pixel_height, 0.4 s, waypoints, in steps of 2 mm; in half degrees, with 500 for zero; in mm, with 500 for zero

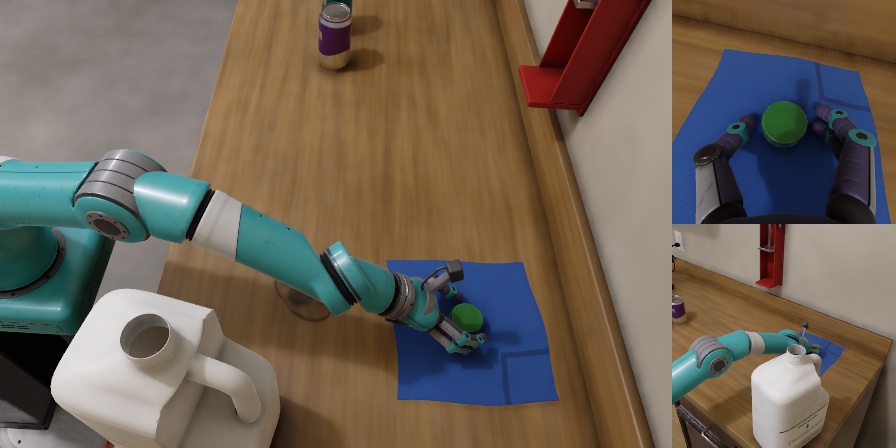R 213 664 308, 82 57 5, 16 -14 -98, 62, tips 0 -38 122, 10 38 124, -10 37 123. Camera 1596, 4 82 57, 100 -4 0

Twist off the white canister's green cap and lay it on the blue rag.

R457306482500500500504t500498500i500502500m500502500
